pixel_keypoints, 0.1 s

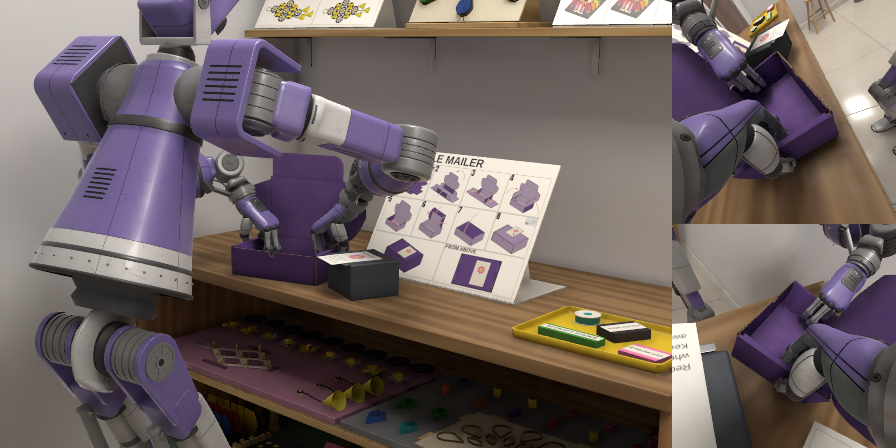R -10 88 2088, 10 98 14, -90 3 43, 4, tips 14 33 123, 24 52 125, 5 51 123, -10 43 56. L -183 78 2180, -9 96 25, -88 -20 44, 21, tips 16 -29 124, 23 -65 124, 6 -66 124, -10 -43 55. Base. Camera 524, 0 -98 -19

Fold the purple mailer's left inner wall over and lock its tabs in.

R489479500499559501492559499t502530487i498492497m500484490r500500500 L420475500415548498424551501t503470488i498513496m499514495r500500501 B500500500
